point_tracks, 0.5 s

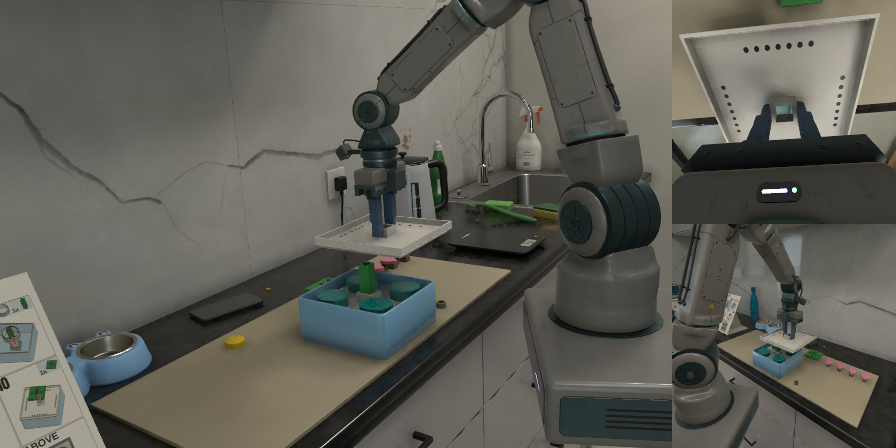R 92 7 1203, 8 97 25, 59 -25 77, 33. Base. Camera 506, -7 -97 -25
0: (378.9, 164.6, 1.173)
1: (375.5, 230.4, 1.182)
2: (390.5, 223.4, 1.223)
base: (0.000, 0.000, 0.000)

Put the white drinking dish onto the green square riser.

0: (359.6, 181.3, 1.129)
1: (358.0, 248.5, 1.142)
2: (370.4, 242.5, 1.174)
